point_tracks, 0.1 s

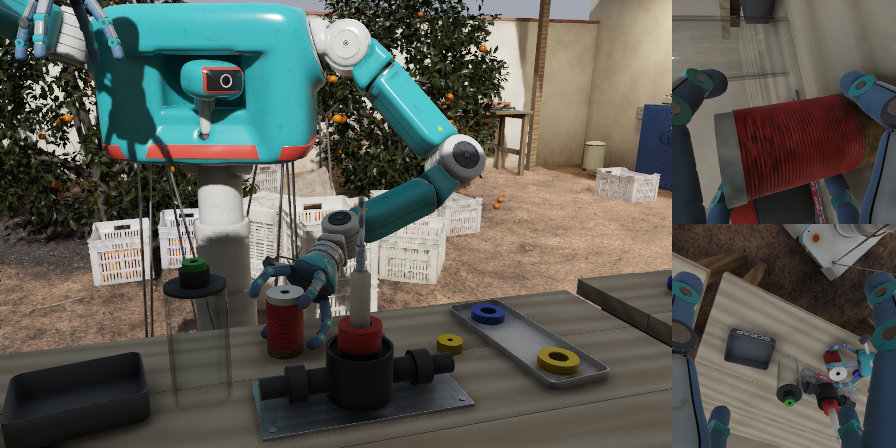R -389 -250 782, 0 96 27, 100 1 -5, 126, tips 0 -73 123, 72 0 123, 0 72 123, -72 0 123. L -74 136 780, -40 54 -74, -55 50 67, 97, tips 0 55 123, 56 0 123, 0 -56 123, -55 0 124. Base. Camera 386, 0 -97 -26
0: (57.0, -38.1, 0.750)
1: (20.2, 52.0, 0.786)
2: (117.4, 51.5, 0.778)
3: (0.000, -0.073, 0.123)
4: (0.072, 0.000, 0.123)
5: (0.000, 0.072, 0.123)
6: (-0.072, 0.000, 0.123)
10: (318.7, 266.3, 0.868)
11: (265.5, 330.9, 0.819)
12: (304.9, 299.6, 0.741)
13: (0.000, 0.055, 0.123)
14: (0.056, 0.000, 0.123)
15: (0.000, -0.056, 0.123)
16: (-0.055, 0.000, 0.124)
base: (0.000, 0.000, 0.000)

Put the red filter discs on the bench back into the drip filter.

0: (57.1, -37.8, 0.751)
1: (20.3, 52.1, 0.786)
2: (117.5, 51.7, 0.779)
10: (317.0, 267.5, 0.863)
11: (263.4, 332.5, 0.814)
12: (302.8, 301.2, 0.736)
13: (0.000, 0.056, 0.123)
16: (-0.056, 0.000, 0.124)
